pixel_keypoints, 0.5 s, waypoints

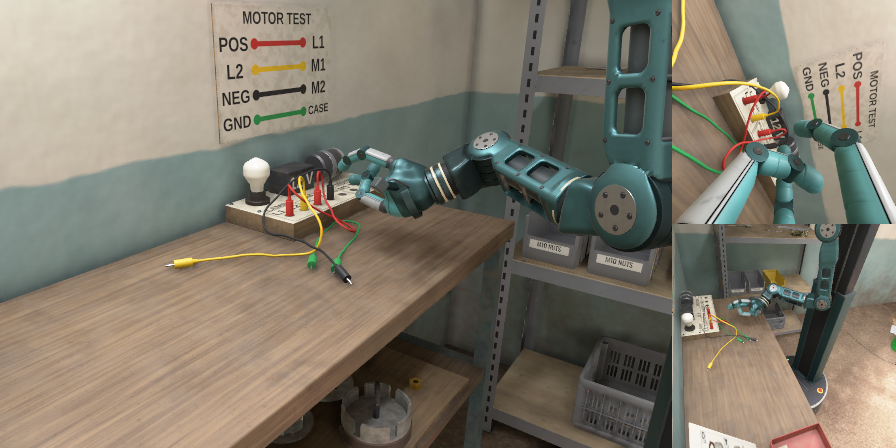R 22 -76 929, -79 -17 59, 42 -85 31, 33, tips 0 30 106, 19 11 152, -19 11 153. Base. Camera 359, 1 -94 -34

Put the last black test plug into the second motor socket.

R583447512509461482511419463t500500499i500500500m500500500 B500500500
